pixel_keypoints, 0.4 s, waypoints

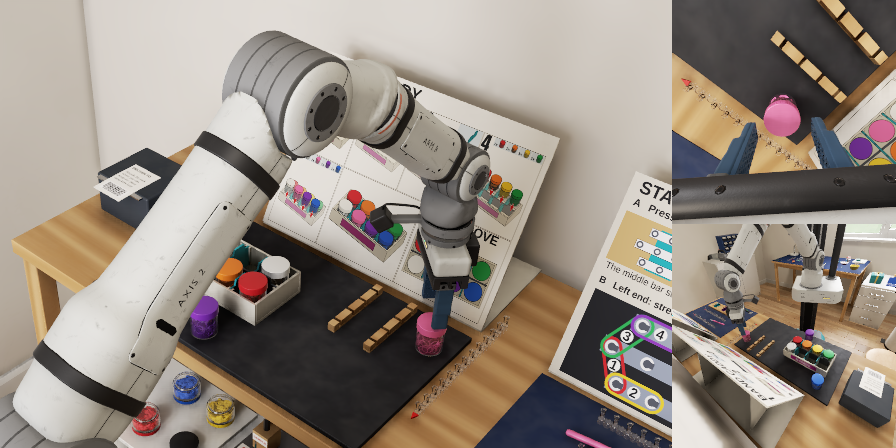R 136 111 1342, -5 81 58, -12 -59 80, 55. Camera 954, 5 -81 -58

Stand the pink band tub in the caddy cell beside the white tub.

R605536510599656516592620502
